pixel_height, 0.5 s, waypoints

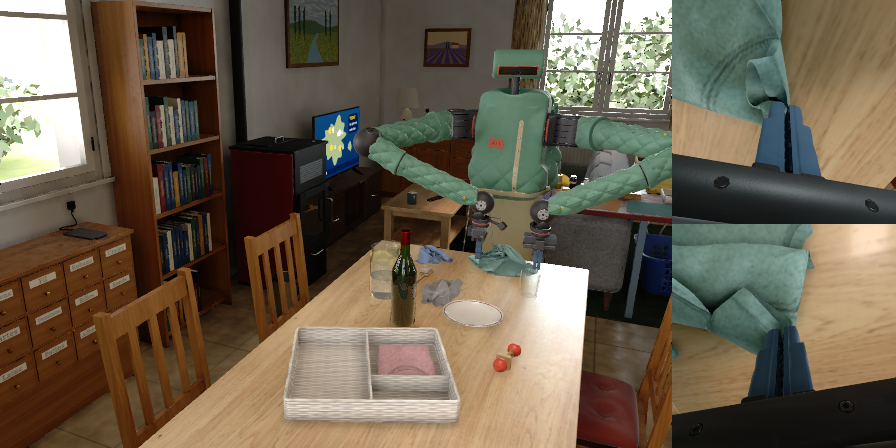R 544 752 2012, 0 100 0, -37 0 -93, 2. L 741 763 1930, 0 100 0, 96 0 -29, 2. Base. Camera 811, 0 30 95, 100 0 0

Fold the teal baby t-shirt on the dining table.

R473252065500462500498 L537263055500511500498 B500500500
